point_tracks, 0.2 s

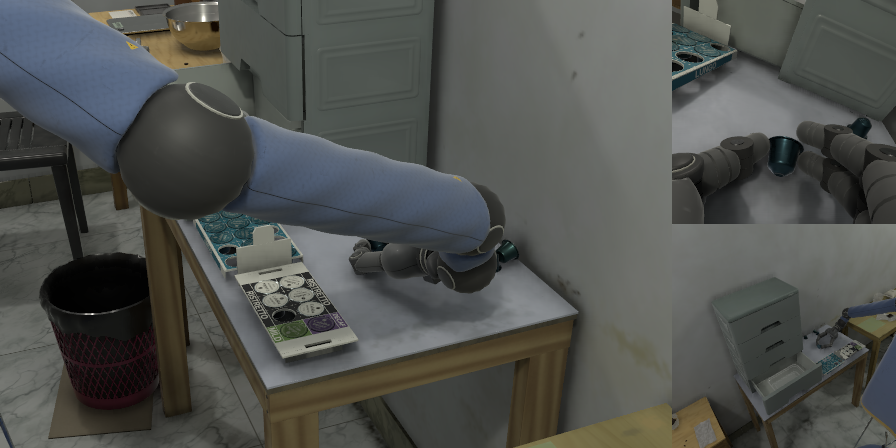R 66 24 1424, -40 -10 91, 82 -49 30, 24, tips 0 -25 176, 15 20 177, -15 24 178. Base. Camera 695, 0 -89 -46
0: (413.6, 248.5, 1.315)
1: (365.5, 245.6, 1.417)
2: (388.4, 231.6, 1.431)
3: (0.000, -0.025, 0.176)
4: (0.015, 0.020, 0.177)
5: (-0.015, 0.024, 0.178)
base: (0.000, 0.000, 0.000)

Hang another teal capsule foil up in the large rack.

0: (410.9, 234.7, 1.312)
1: (361.1, 247.7, 1.413)
2: (391.5, 227.7, 1.434)
3: (0.000, -0.034, 0.176)
4: (0.015, 0.031, 0.178)
5: (-0.015, 0.032, 0.178)
